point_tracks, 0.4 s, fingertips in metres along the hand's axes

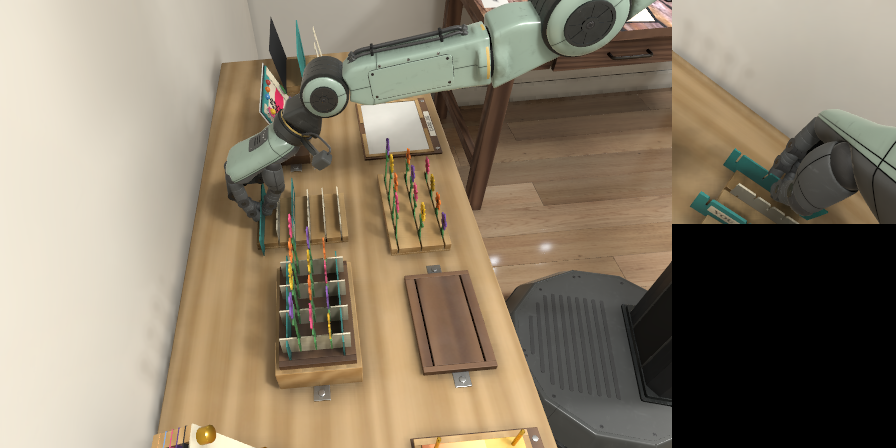R -136 -28 841, 0 66 75, -100 6 -4, 0, tips 19 47 148, 31 63 150, 8 64 149, -14 49 77. Base. Camera 658, -6 -66 -75
0: (250.2, 156.1, 0.751)
1: (265.2, 206.9, 0.842)
2: (254.0, 207.5, 0.841)
3 thumb: (0.019, 0.047, 0.148)
4 index: (0.031, 0.063, 0.150)
5 middle: (0.008, 0.064, 0.149)
6 ring: (-0.014, 0.049, 0.077)
base: (0.000, 0.000, 0.000)

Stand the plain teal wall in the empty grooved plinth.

0: (252.0, 139.2, 0.722)
1: (267.2, 194.0, 0.812)
2: (255.6, 194.6, 0.811)
3 thumb: (0.021, 0.062, 0.143)
4 index: (0.029, 0.053, 0.147)
5 middle: (0.008, 0.057, 0.146)
6 ring: (-0.014, 0.049, 0.072)
